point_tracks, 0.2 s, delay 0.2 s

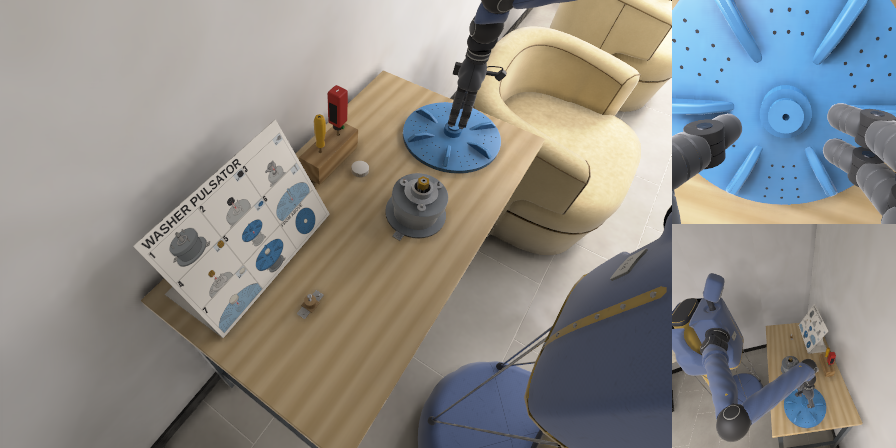R 365 -329 1244, -1 57 82, -32 78 -54, 65, tips 0 -45 177, 15 43 178, -15 44 178. Base. Camera 940, 0 -57 -82
0: (469.8, 76.3, 1.145)
1: (461.1, 102.2, 1.267)
2: (456.5, 120.6, 1.220)
3: (0.000, -0.045, 0.177)
4: (0.015, 0.043, 0.178)
5: (-0.015, 0.044, 0.178)
base: (0.000, 0.000, 0.000)

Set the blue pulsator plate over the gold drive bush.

0: (469.0, 78.6, 1.151)
1: (460.4, 103.8, 1.273)
2: (455.9, 122.4, 1.227)
4: (0.015, 0.044, 0.178)
5: (-0.015, 0.043, 0.178)
